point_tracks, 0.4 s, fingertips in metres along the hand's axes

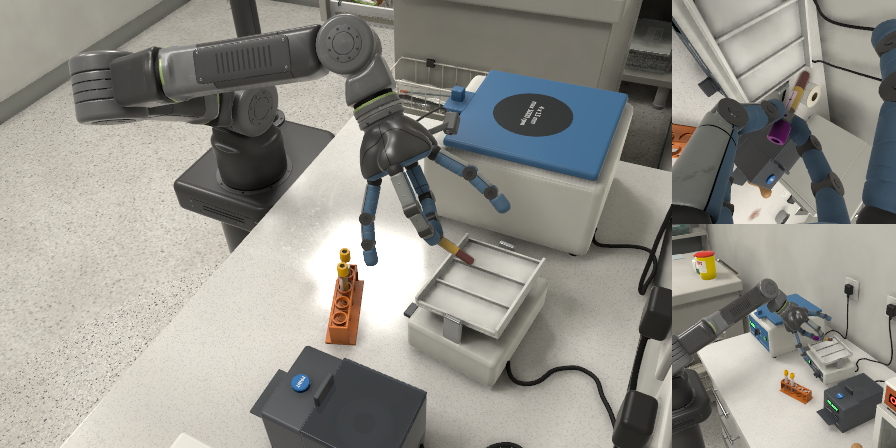R 122 10 761, 42 91 3, -33 18 -93, 7, tips 0 -10 146, 90 0 145, 0 14 146, -90 0 145. Camera 1628, -9 -72 -69
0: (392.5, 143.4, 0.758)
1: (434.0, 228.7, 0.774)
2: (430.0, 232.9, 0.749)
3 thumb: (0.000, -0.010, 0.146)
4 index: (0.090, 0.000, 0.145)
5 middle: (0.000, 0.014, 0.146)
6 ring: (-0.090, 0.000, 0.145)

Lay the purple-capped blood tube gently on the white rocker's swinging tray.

0: (406.6, 160.8, 0.751)
1: (467.7, 232.2, 0.770)
2: (460.5, 241.0, 0.757)
3 thumb: (0.000, -0.001, 0.142)
4 index: (0.089, 0.000, 0.145)
5 middle: (0.000, 0.002, 0.140)
6 ring: (-0.089, 0.000, 0.145)
